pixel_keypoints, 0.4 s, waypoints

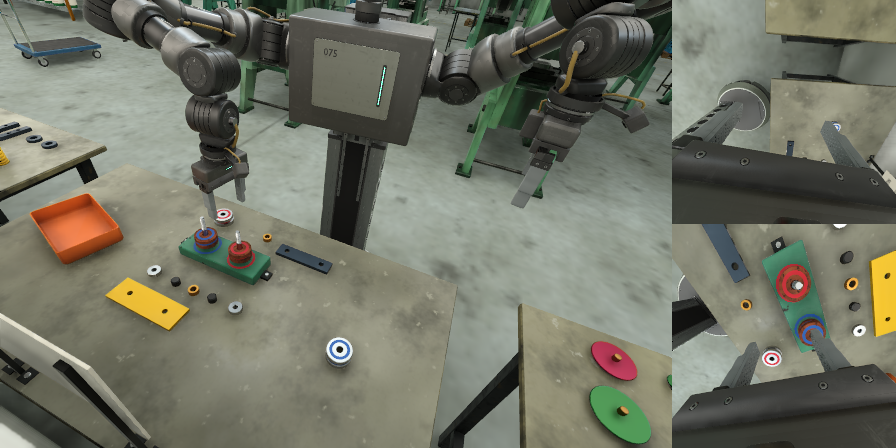R -250 -45 742, -9 76 65, -55 50 -67, 73. L 325 -69 551, -10 75 65, -54 51 -67, 110. Base. Camera 612, 10 -75 -65

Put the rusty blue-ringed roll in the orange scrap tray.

R356426498383479497348507501 L726337500 B500500500
